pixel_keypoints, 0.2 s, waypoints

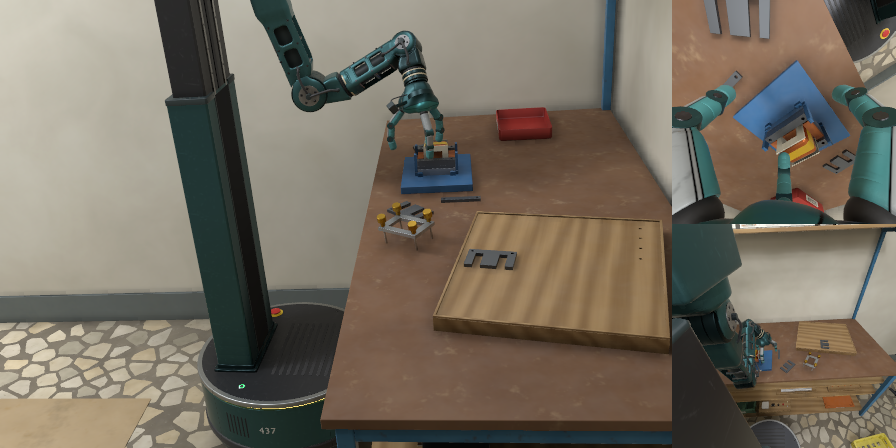R 212 -198 1930, 10 90 42, -22 -39 90, 122, tips 0 -69 152, 60 35 152, -60 35 152. Base. Camera 774, -10 -90 -42

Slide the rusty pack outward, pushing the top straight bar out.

R585304515603384516572362514i500500500m500500500 B500500500
